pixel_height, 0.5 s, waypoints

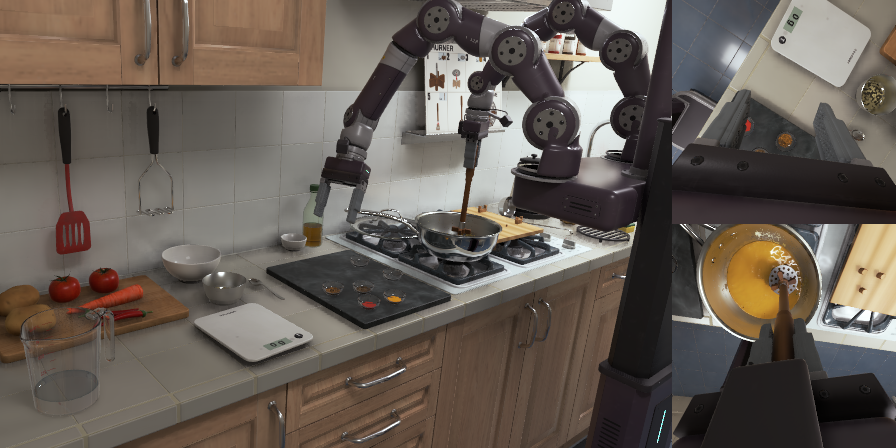R 403 305 1697, -1 100 1, 50 0 87, 23. L 21 364 1287, -21 89 -40, -89 0 46, 70. Base. Camera 603, 2 29 96, 100 -6 0

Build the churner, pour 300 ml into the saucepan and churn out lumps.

R479163300499548500477 L334213238 B500500500
